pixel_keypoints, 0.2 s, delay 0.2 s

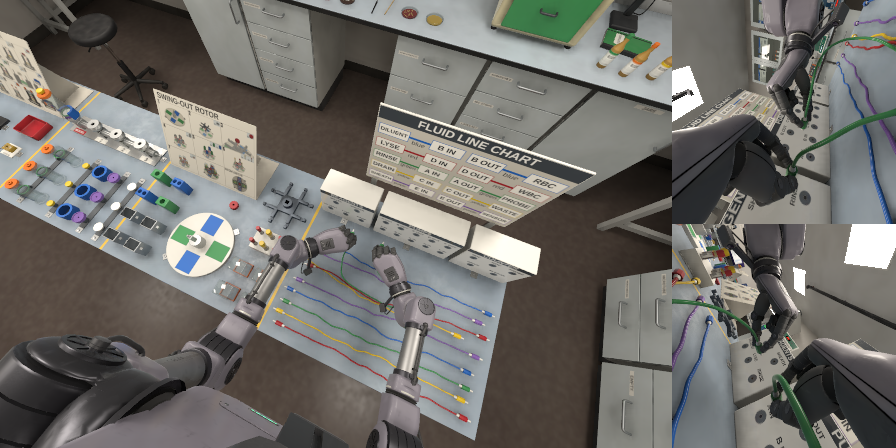R 152 85 852, 8 -54 84, -61 -69 -39, 2, tips 16 34 124, 21 57 126, 5 45 63, -12 43 56, -28 40 50. L 49 40 869, 52 -32 79, -83 4 56, 2, tips 16 -34 124, 21 -58 125, 5 -45 62, -12 -43 56, -28 -41 50. Base. Camera 925, 0 -36 -93

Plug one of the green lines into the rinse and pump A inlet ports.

R548574499546539497544535501t503515495i499487495m500500500r500500500l500500500 L496537499512516496516516503t502486495i499513495m500500500r500500501l500500500 B501498500
